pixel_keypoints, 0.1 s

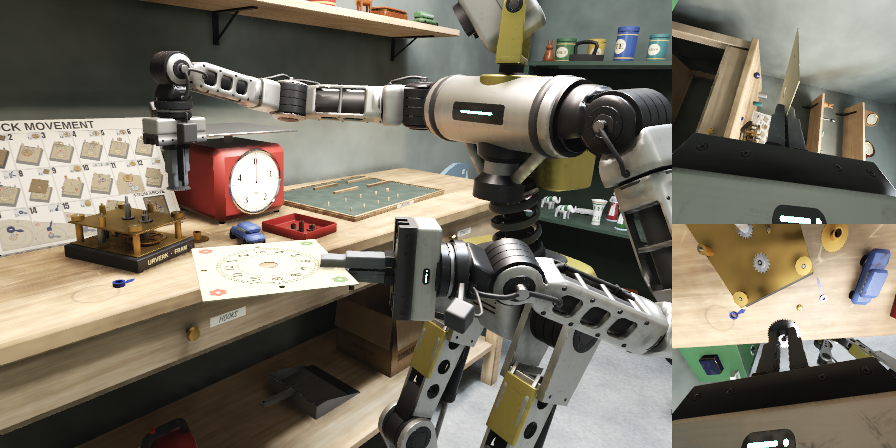R -309 -85 970, -3 96 27, 57 -21 79, 12. L -6 48 573, -100 -3 0, 3 -96 -27, 1. Base. Camera 370, 3 -96 -27

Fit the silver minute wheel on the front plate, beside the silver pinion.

R339341501339434506347433496 L597566501494548502494569499 B554497443
